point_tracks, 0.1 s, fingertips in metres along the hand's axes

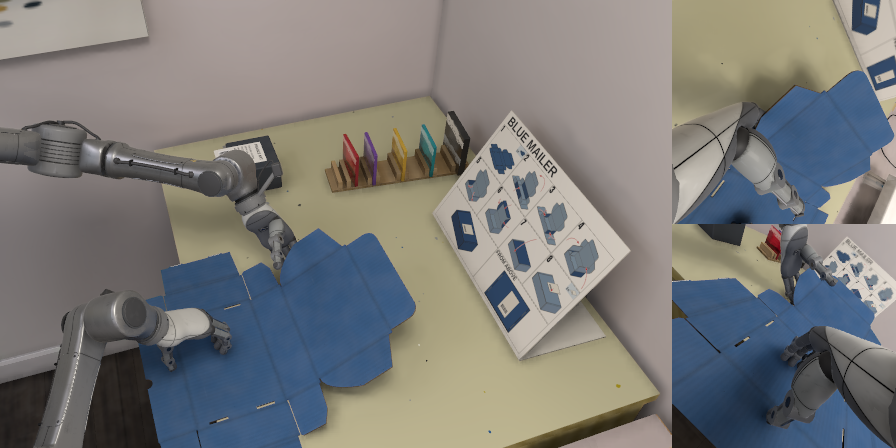R -269 242 1249, -1 71 70, 84 -38 40, 76, tips 11 4 134, 25 97 136, 7 95 135, -11 98 131. L -85 93 1304, 34 82 -47, -34 -36 -87, 104, tips 9 10 133, 25 -113 135, 6 -113 135, -11 -113 131. Base. Camera 1074, 1 -71 -71
0: (183.6, 311.4, 1.164)
1: (169.4, 362.0, 1.230)
2: (216.2, 338.9, 1.268)
3 thumb: (0.011, 0.004, 0.134)
4 index: (0.025, 0.097, 0.136)
5 middle: (0.007, 0.095, 0.135)
6 ring: (-0.011, 0.098, 0.131)
10: (274.2, 220.6, 1.360)
11: (279.1, 260.3, 1.250)
12: (304.0, 278.8, 1.357)
13 thumb: (0.009, 0.010, 0.133)
14 index: (0.025, -0.113, 0.135)
15 middle: (0.006, -0.113, 0.135)
16 ring: (-0.011, -0.113, 0.131)
base: (0.000, 0.000, 0.000)

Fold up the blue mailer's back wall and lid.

0: (186.6, 315.8, 1.172)
1: (168.6, 366.8, 1.233)
2: (217.6, 344.1, 1.275)
4 index: (0.025, 0.098, 0.136)
5 middle: (0.006, 0.104, 0.138)
6 ring: (-0.011, 0.099, 0.131)
10: (266.2, 219.5, 1.347)
11: (266.1, 263.8, 1.242)
12: (299.8, 276.2, 1.347)
14 index: (0.025, -0.111, 0.136)
15 middle: (0.006, -0.112, 0.135)
